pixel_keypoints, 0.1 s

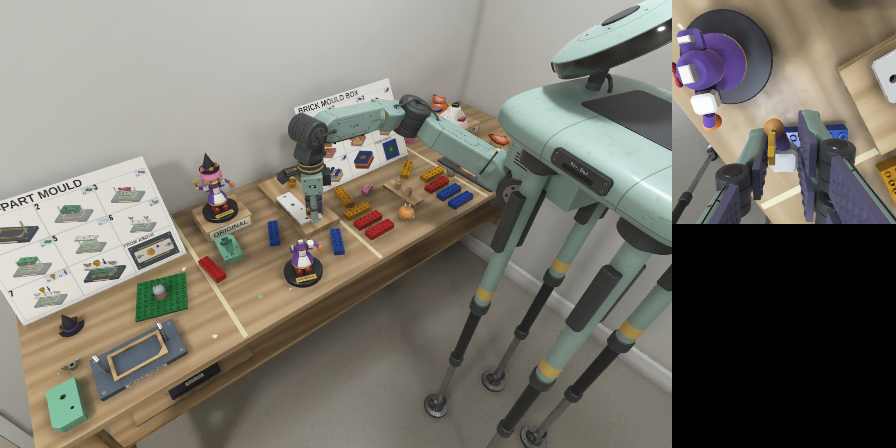R -58 -29 1044, 2 74 68, -9 -67 74, 18. Base. Camera 840, -1 -74 -67

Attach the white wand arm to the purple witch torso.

R458442460462502465460492460 B500500500
